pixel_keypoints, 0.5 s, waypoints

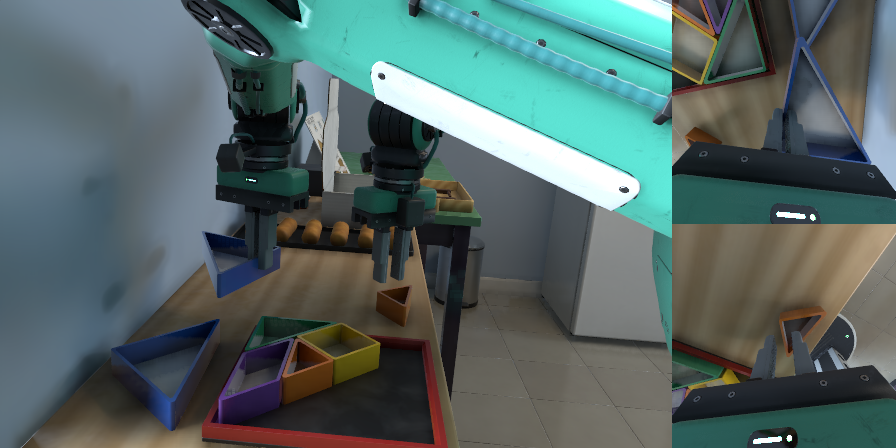R 75 68 807, -6 97 25, 85 -8 53, 20. L -99 44 744, -6 97 25, -89 -17 42, 5. Base. Camera 325, 5 -97 -25

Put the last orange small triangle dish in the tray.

R559445500 L480441336466599333483599353
